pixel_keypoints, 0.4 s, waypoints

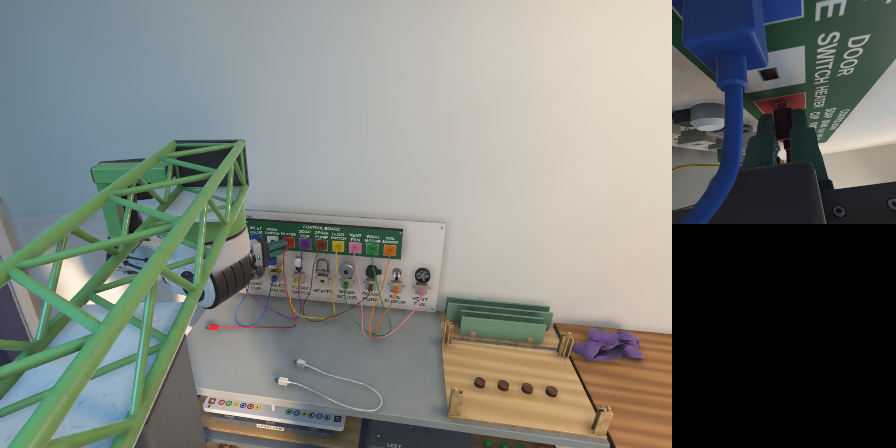R -187 78 1456, 81 -25 53, -1 -91 -42, 15. Base. Camera 930, 0 -91 -42

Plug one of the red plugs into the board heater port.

R418543509448532507447525511 B500500500
